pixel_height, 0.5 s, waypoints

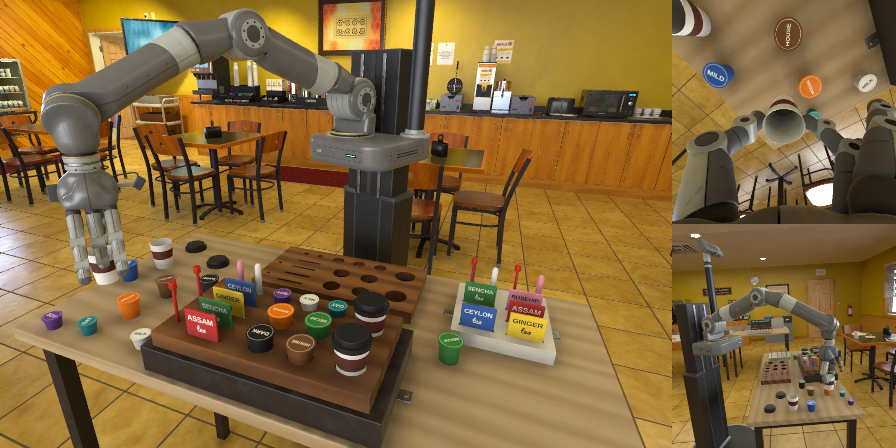R -478 347 728, 0 100 -1, 51 -1 -86, 47, tips 0 -37 176, 30 112 167, 0 34 178, -30 112 167. Base. Camera 478, 0 36 93, 100 -1 0

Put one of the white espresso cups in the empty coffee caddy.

R161232161501500500486t500506499i500494503m500493498r500494503 B500500500
